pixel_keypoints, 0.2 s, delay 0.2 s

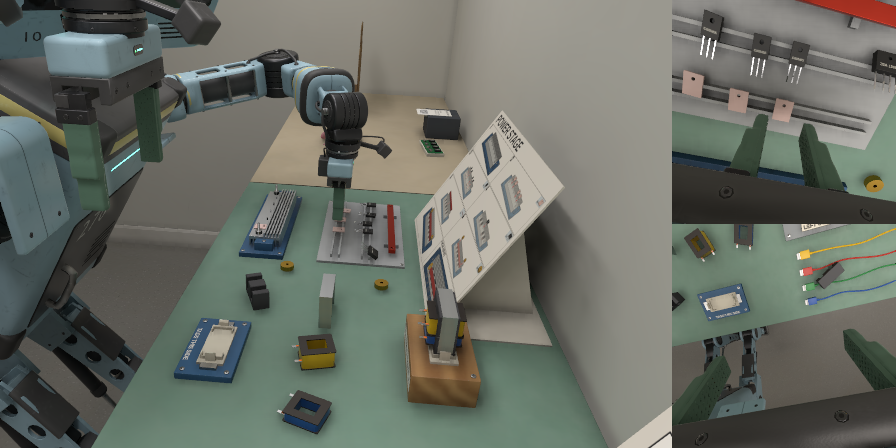R -191 -49 491, -4 90 44, -7 43 -90, 110. L 5 -29 1118, -6 90 44, -7 43 -90, 32. Base. Camera 523, 5 -90 -44

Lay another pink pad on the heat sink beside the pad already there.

R272211500 L506405506503494506504479506
